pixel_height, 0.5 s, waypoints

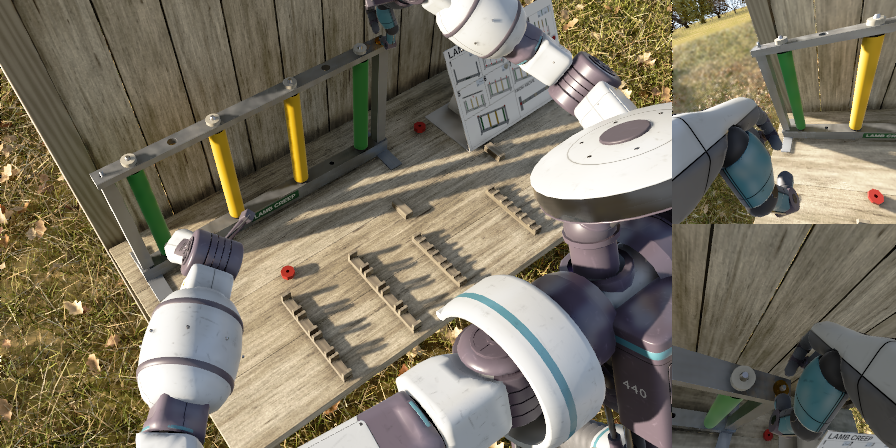R 77 941 1275, 0 100 0, -34 0 94, 17, tips 24 31 134, 26 83 136, 9 54 87. L -293 1049 699, 14 96 25, 88 -1 -47, 22, tips 24 -28 134, 25 -87 135, 9 -54 93. Base. Camera 1326, -3 80 60, 100 4 0

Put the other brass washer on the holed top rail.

R393026425498502506503t500499500i499504500m500500506 L201310145482497510500t500500500i500500500m500500500 B500500500
